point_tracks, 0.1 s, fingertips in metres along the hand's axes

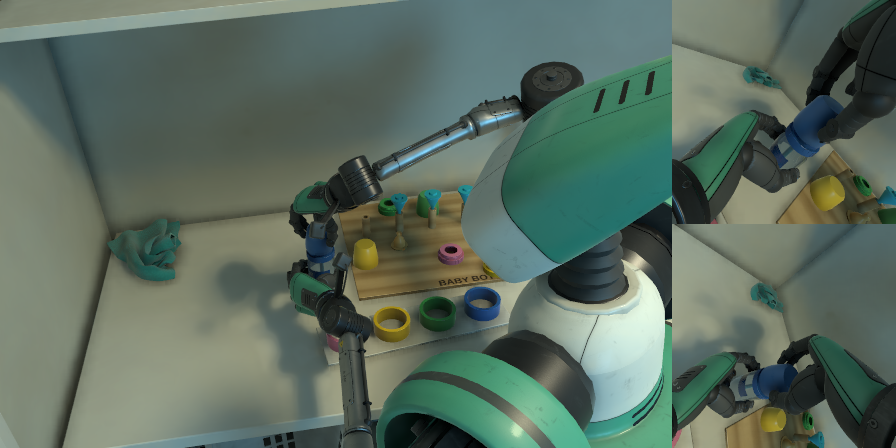R -36 20 1232, 10 61 79, -83 -38 41, 40, tips 15 18 124, 24 72 125, 6 74 125, -10 42 56, -22 42 51. L -28 89 1289, 27 -27 92, 96 10 -25, 46, tips 15 -16 124, 24 -76 125, 6 -77 126, -10 -43 56, -22 -42 51. Base. Camera 883, -6 -82 -57
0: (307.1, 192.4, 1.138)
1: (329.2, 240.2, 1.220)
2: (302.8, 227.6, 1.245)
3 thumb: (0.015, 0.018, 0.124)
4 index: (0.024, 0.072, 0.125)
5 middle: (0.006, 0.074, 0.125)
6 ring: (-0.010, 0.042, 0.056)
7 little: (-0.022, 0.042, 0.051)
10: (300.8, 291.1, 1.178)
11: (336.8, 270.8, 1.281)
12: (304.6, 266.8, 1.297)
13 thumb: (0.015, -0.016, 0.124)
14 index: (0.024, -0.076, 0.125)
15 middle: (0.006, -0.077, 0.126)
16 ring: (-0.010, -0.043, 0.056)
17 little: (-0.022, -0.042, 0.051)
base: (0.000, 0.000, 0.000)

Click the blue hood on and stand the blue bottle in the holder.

0: (306.1, 188.7, 1.149)
1: (325.3, 237.9, 1.228)
2: (305.7, 229.3, 1.248)
3 thumb: (0.016, 0.040, 0.120)
4 index: (0.022, 0.061, 0.123)
5 middle: (0.006, 0.063, 0.122)
6 ring: (-0.011, 0.043, 0.056)
7 little: (-0.021, 0.041, 0.052)
10: (300.5, 293.5, 1.181)
11: (332.8, 273.0, 1.286)
12: (307.9, 270.0, 1.299)
13 thumb: (0.017, -0.061, 0.108)
14 index: (0.021, -0.053, 0.119)
15 middle: (0.005, -0.055, 0.118)
17 little: (-0.021, -0.042, 0.051)
